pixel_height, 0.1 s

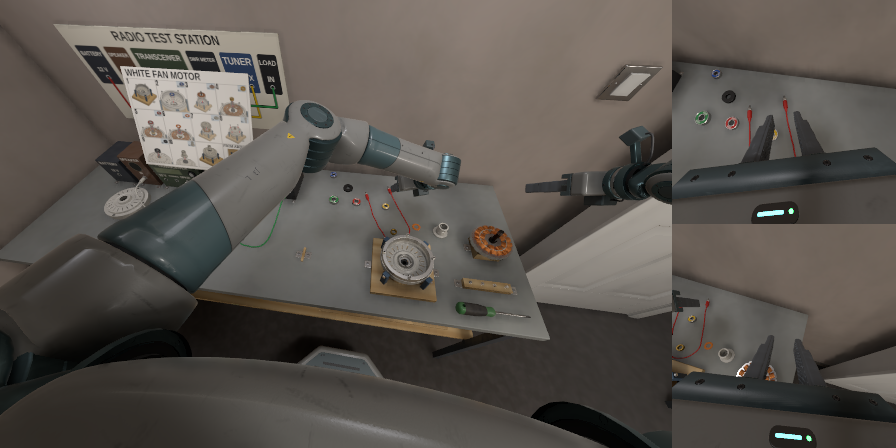R 552 437 437, -2 75 66, 100 0 3, 37. L 226 572 575, -12 80 59, 98 1 19, 37. Base. Camera 665, 0 81 59, 100 0 0

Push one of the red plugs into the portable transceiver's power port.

R539187229 L399187087501500499500 B500500500
